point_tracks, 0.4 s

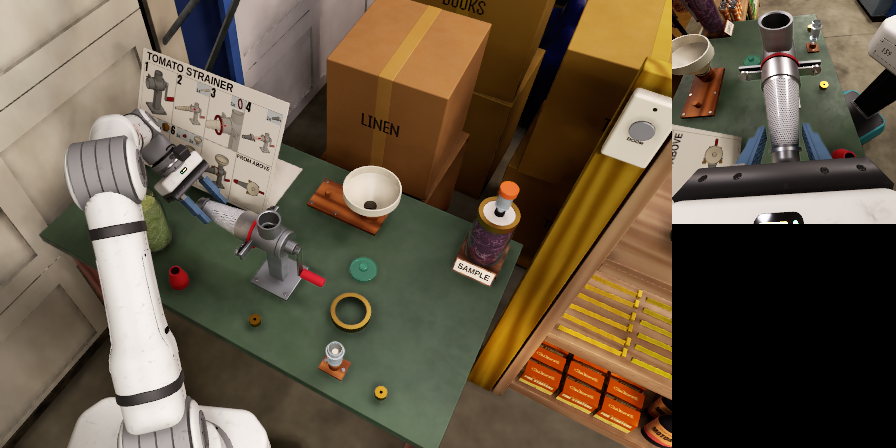R -270 -33 1207, 59 71 38, -48 69 -53, 50. Camera 1111, 2 -59 -81
0: (173.3, 167.3, 1.161)
1: (221.4, 197.3, 1.226)
2: (202.1, 219.1, 1.189)

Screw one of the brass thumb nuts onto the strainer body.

0: (173.0, 167.7, 1.162)
1: (221.3, 197.6, 1.226)
2: (201.8, 219.5, 1.188)
